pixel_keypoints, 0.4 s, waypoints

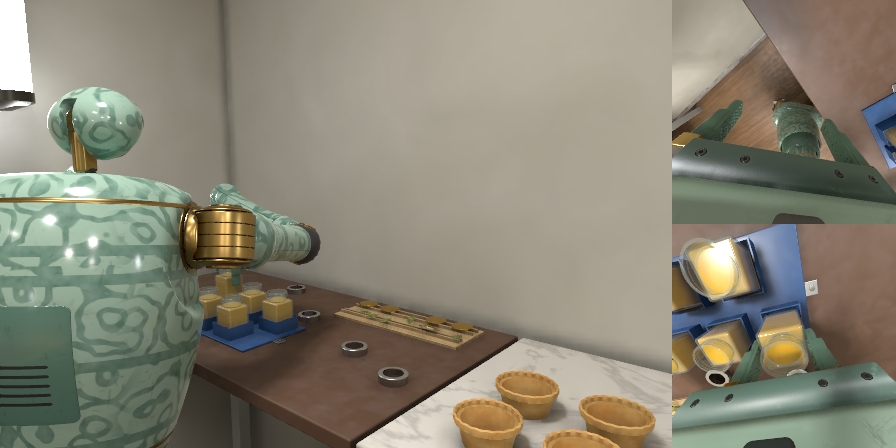R -287 147 1377, 2 99 14, -72 -9 69, 56. L -640 103 1327, 2 99 14, 100 -1 -7, 110. Base. Camera 435, -2 -99 -14

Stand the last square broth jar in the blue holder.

R390531503404601500383592507 L248489500 B500500500
